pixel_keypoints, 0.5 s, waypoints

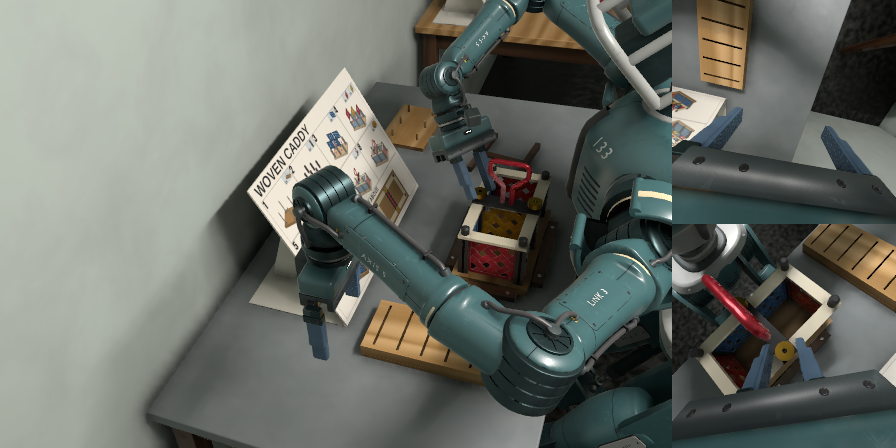R 262 -65 1349, 36 92 14, -84 39 -37, 33. L 2 129 1009, 8 77 63, -36 61 -70, 110. Base. Camera 954, -8 -77 -63

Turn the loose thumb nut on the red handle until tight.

R607386463639435507646460492 L493541500 B500500500
